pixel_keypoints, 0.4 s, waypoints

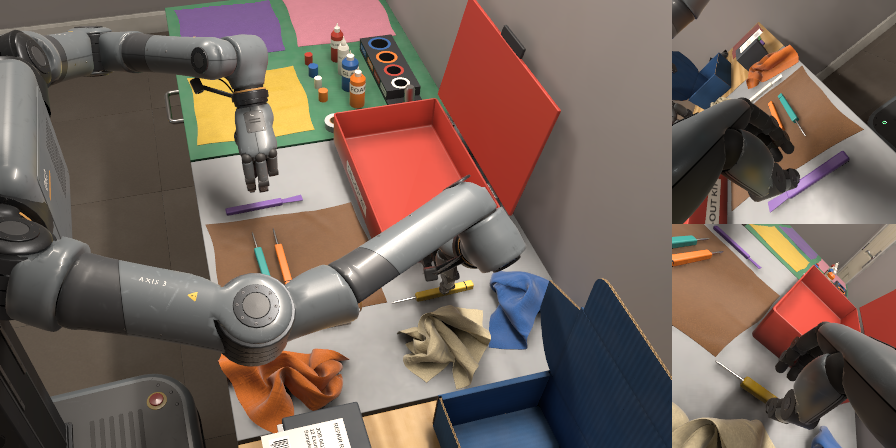R 171 85 1191, 1 67 74, -30 -71 64, 33, tips 17 23 124, 26 72 125, 6 72 124, -13 40 66. L -151 -84 1320, 1 70 72, -26 -69 67, 18, tips 17 -29 123, 25 -64 125, 6 -64 124, -13 -40 67. Base. Camera 971, 1 -69 -72

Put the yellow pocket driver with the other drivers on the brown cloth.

R608512509605597511595567506t500503500i500496500m500495500r500500500 L412354500416420501420443499t500501500i500500500m500501500r500500499 B500500500
